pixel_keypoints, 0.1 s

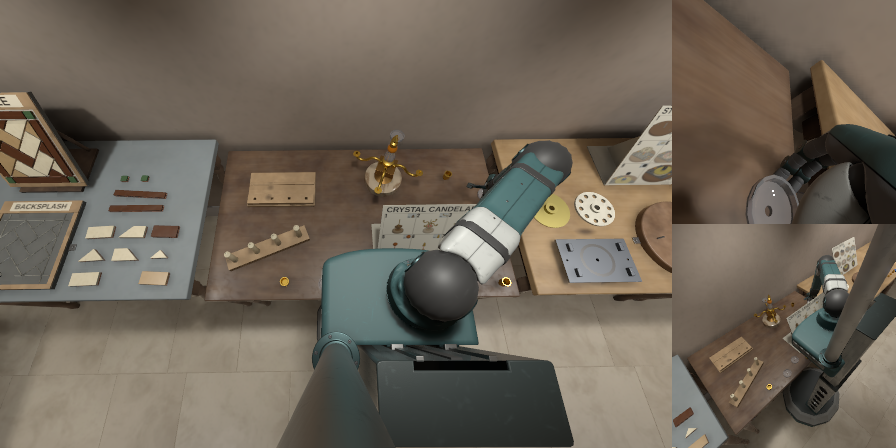R 620 -125 1089, 13 47 87, 52 -78 34, 50, tips 16 15 124, 24 80 125, 6 80 125. Base. Head 0 69. Camera 988, 0 -36 -93

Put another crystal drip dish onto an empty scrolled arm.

R659426494645460497649446492t500514498i500492499m500492499 B500500500 E500499
